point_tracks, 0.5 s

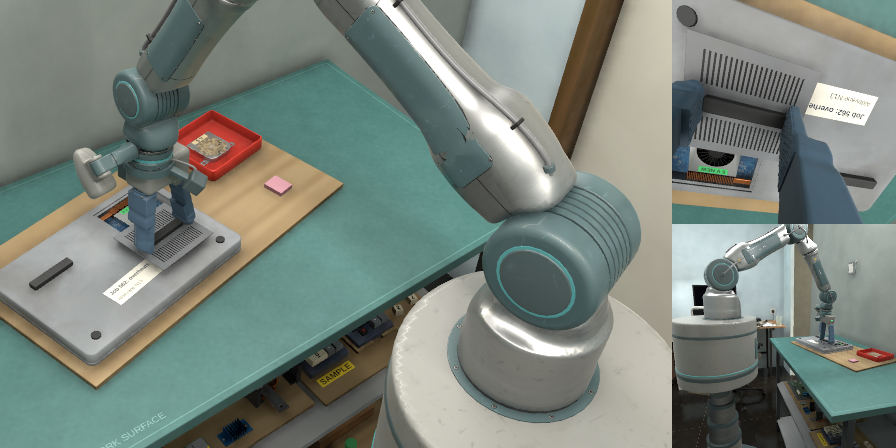R -275 25 1357, -15 79 60, -57 43 -70, 68. Base. Camera 1818, 9 -73 -67
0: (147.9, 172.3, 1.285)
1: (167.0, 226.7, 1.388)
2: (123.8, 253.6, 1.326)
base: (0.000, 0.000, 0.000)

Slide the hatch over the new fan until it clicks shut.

0: (114.4, 150.0, 1.326)
1: (134.0, 205.0, 1.427)
2: (92.9, 228.7, 1.368)
